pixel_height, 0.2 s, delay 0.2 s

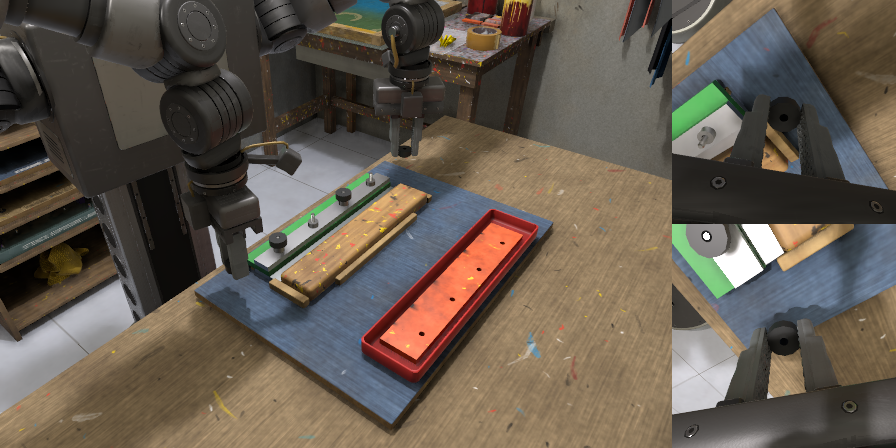R -139 432 511, 0 100 0, 54 0 -84, 23. L 113 432 814, 0 100 0, 100 0 5, 24. Camera 507, -1 59 81, 100 2 0

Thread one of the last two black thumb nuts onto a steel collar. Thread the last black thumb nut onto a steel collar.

R258233091500500500477 L388148091500500500476
